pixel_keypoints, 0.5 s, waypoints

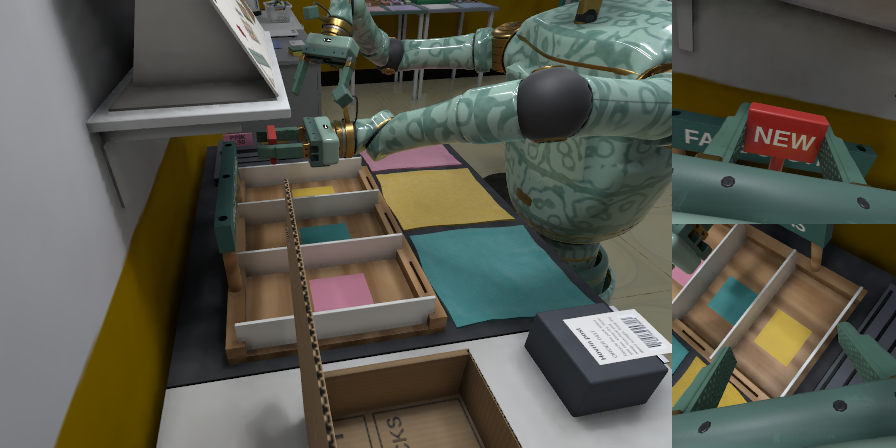R -42 -285 910, -32 95 2, -85 -29 44, 100. L -123 -137 718, -98 9 -16, -18 -55 82, 59. Base. Camera 522, -1 -82 -57

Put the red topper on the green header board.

R497225499 L461378485392374483390399493 B500500500
